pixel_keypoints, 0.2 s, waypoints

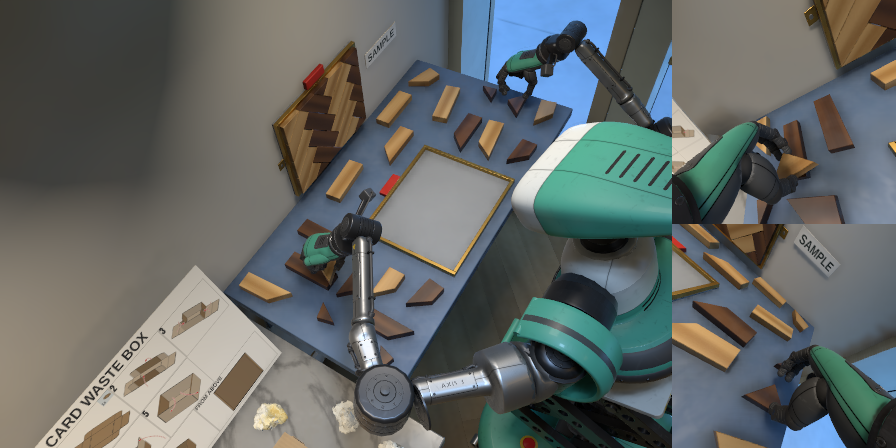R 479 -352 1571, 13 57 81, -86 -35 38, 39, tips 15 20 124, 24 74 125, 6 74 125, -10 40 66, -22 39 59. L -19 90 1326, 14 57 81, 94 18 -29, 29, tips 15 -25 124, 24 -70 125, 6 -69 125, -10 -42 57, -22 -42 52. Base. Camera 1990, -14 -57 -81

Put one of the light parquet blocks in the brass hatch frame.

R683248500686305501668297499t500500500i500499500m500500500r500500499l501499500 L515464531528510532514512524t501486496i499507498m500507498r500500500l500500500 B500500500
